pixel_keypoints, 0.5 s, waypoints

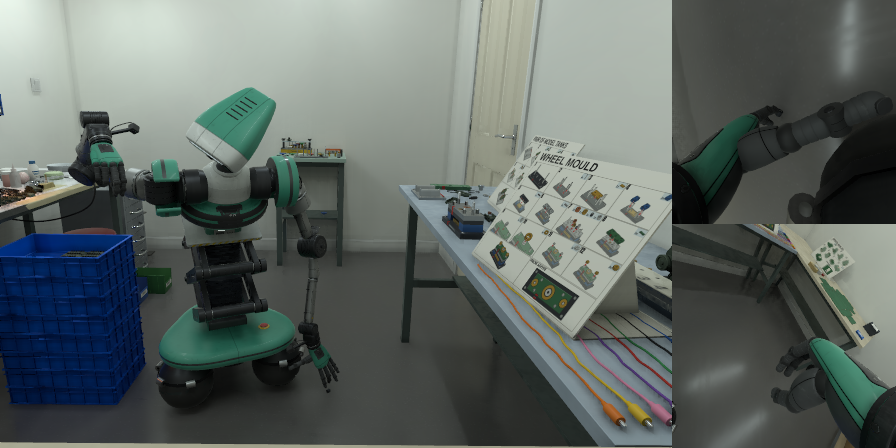R -625 -95 1268, -1 97 25, 63 20 -75, 24, tips 15 27 125, 23 66 126, 6 67 125, -10 40 66, -21 39 59. L -89 609 1882, -17 58 79, -64 -68 36, 96, tips 123 -4 33, 32 -135 106, 4 -128 120, -18 -145 97, -40 -125 83. Base. Camera 1164, 2 -97 -26

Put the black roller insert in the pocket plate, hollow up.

R277386500280447497284451503t500500500i500500500m500499500r500500500l500500500 L484701502473699503489733500t500500499i501500500m500500500r500500500l501500500 B500500500
